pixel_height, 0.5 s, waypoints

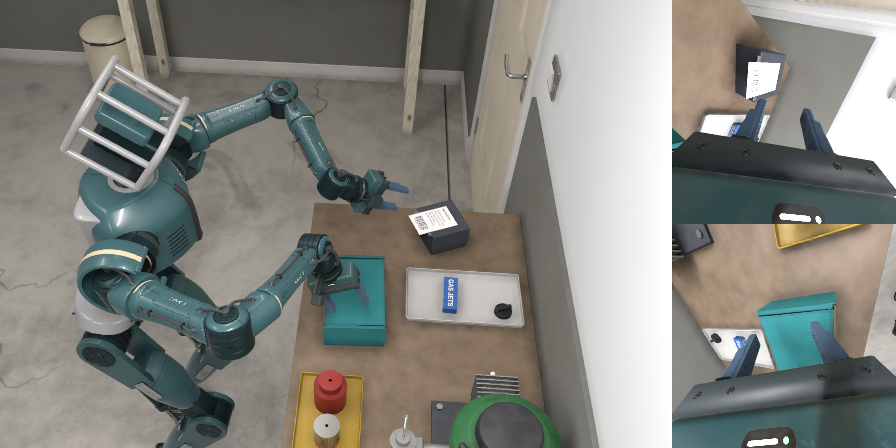R 40 1393 1065, 37 93 -1, -93 37 3, 72. L 171 1354 1380, 82 50 29, 47 -87 17, 49. Base. Camera 1547, 1 73 69, 100 -1 0

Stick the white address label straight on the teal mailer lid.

R347303153500500500500 L402215127501500500500 B500500500
